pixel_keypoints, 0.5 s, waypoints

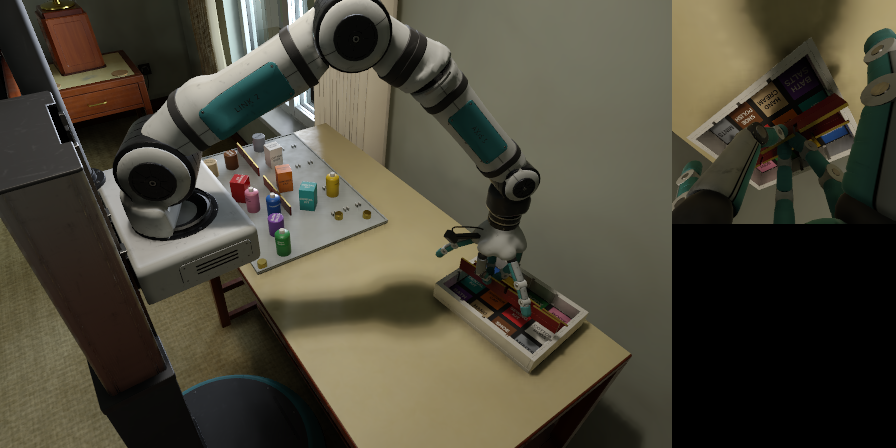R 330 114 966, 3 79 61, 80 -39 46, 4, tips 0 -6 146, 111 -36 130, 7 10 145, -7 10 146, -111 -36 130. Base. Camera 799, 0 -77 -64

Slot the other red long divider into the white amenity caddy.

R661516504648584505653578502t500512493i501500499m496492495r505492495l499500499 B500500500
